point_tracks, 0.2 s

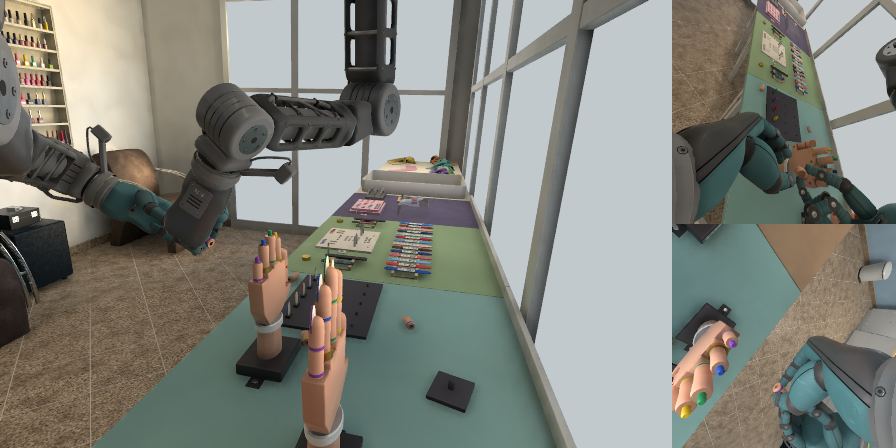R -207 25 629, -20 32 92, -53 76 -38, 3, tips 16 34 124, 16 59 126, 6 44 65, -10 43 58. L -253 9 658, 80 44 -40, -31 -27 -91, 20, tips 15 -29 124, 24 -64 126, 6 -64 126, -10 -41 66. Camera 425, 2 -96 -28
0: (196.3, 212.2, 0.518)
1: (210.1, 232.8, 0.633)
2: (200.8, 244.0, 0.624)
3: (0.016, 0.034, 0.124)
4: (0.016, 0.059, 0.126)
5: (0.006, 0.044, 0.065)
6: (-0.010, 0.043, 0.058)
10: (140.3, 198.0, 0.706)
11: (175.5, 224.9, 0.640)
12: (191.2, 231.1, 0.676)
13: (0.015, -0.029, 0.124)
14: (0.024, -0.064, 0.126)
15: (0.006, -0.064, 0.126)
16: (-0.010, -0.041, 0.066)

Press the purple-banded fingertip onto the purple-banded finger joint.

0: (196.5, 212.1, 0.518)
1: (209.7, 233.5, 0.632)
2: (201.6, 243.2, 0.625)
3: (0.017, 0.041, 0.122)
4: (0.017, 0.052, 0.124)
5: (0.007, 0.045, 0.065)
6: (-0.010, 0.042, 0.058)
10: (144.4, 198.0, 0.704)
11: (179.4, 225.6, 0.637)
12: (195.0, 231.8, 0.674)
16: (-0.010, -0.040, 0.066)
